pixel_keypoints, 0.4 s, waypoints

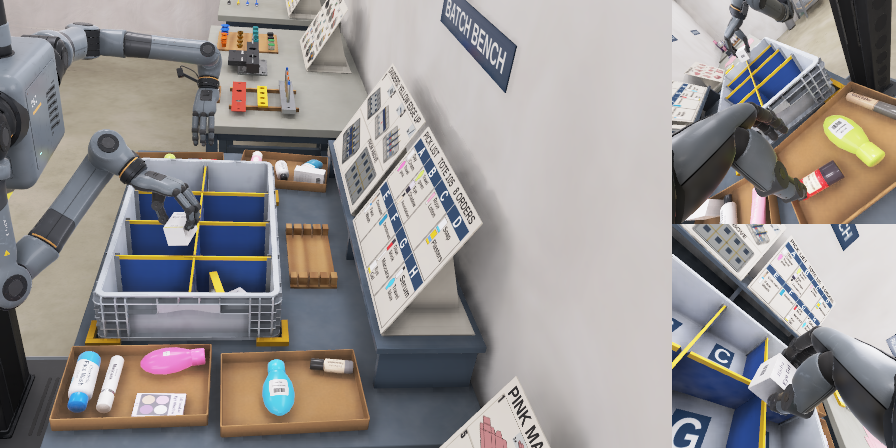R -346 -4 1464, 22 92 34, 96 -15 -22, 41, tips 16 17 124, 26 74 125, 6 75 125, -15 75 121. L -405 -269 1970, -9 85 52, -7 -53 85, 77, tips 17 0 124, 28 -93 125, 6 -94 125, -17 -93 121. Base. Camera 972, 9 -85 -52

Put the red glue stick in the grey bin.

R319416522326494519343490521t502525495i499487498m500493498r500496499 L364332524367375525363397523t500500500i500500500r500500500 B500500500
